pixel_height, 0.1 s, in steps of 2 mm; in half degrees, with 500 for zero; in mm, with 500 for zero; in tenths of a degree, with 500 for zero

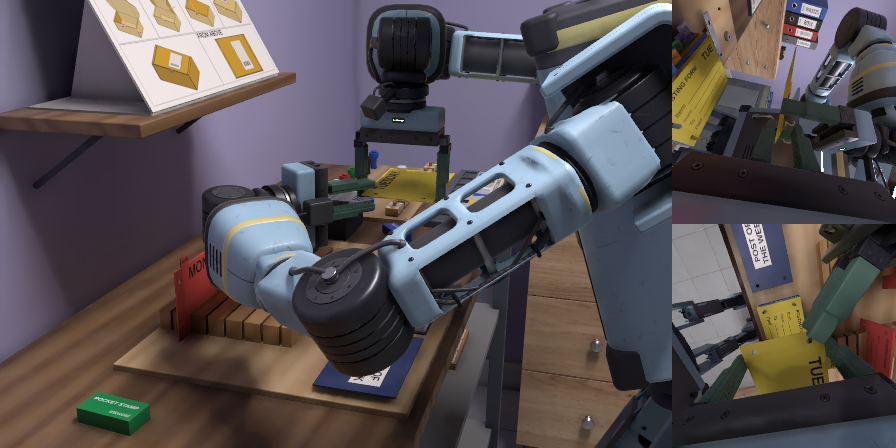R 92 304 1090, 0 100 0, -95 0 32, 104. L 40 306 1076, 86 0 51, 1 -100 -1, 22. Base. Camera 1357, 0 31 95, 100 0 0

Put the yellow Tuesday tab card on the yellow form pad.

R400205515500500500490 L356199526499503508500
